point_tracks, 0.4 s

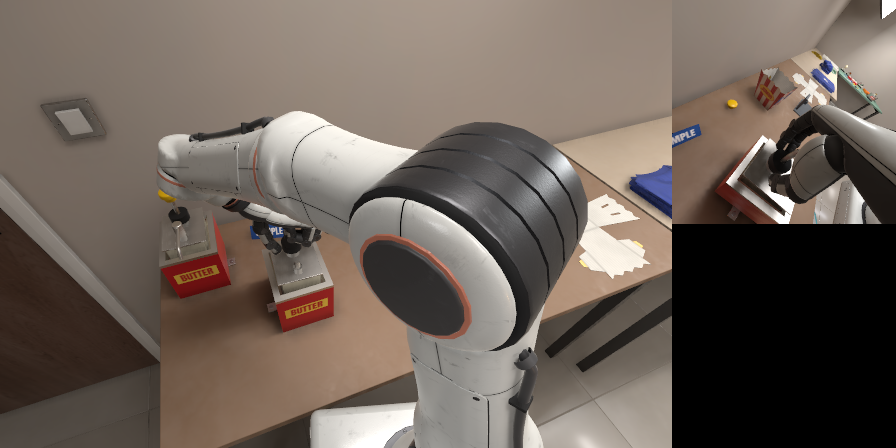R -99 37 718, 0 69 73, 90 -32 30, 45, tips 21 34 177, 34 100 178, 9 101 178, -14 58 82, -31 58 74. Base. Head -4 47. Camera 1565, 0 -68 -73
0: (283.1, 199.2, 0.631)
1: (275.2, 245.2, 0.708)
2: (303.4, 235.0, 0.728)
3: (0.021, 0.034, 0.177)
4: (0.034, 0.100, 0.178)
5: (0.009, 0.101, 0.178)
6: (-0.014, 0.058, 0.082)
7: (-0.031, 0.058, 0.074)
base: (0.000, 0.000, 0.000)
head: (-0.071, 0.821)

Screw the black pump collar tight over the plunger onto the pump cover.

0: (283.5, 200.1, 0.629)
1: (284.0, 251.6, 0.697)
2: (295.3, 229.8, 0.738)
3: (0.021, 0.035, 0.177)
4: (0.034, 0.098, 0.178)
5: (0.009, 0.098, 0.178)
6: (-0.014, 0.057, 0.092)
7: (-0.030, 0.055, 0.084)
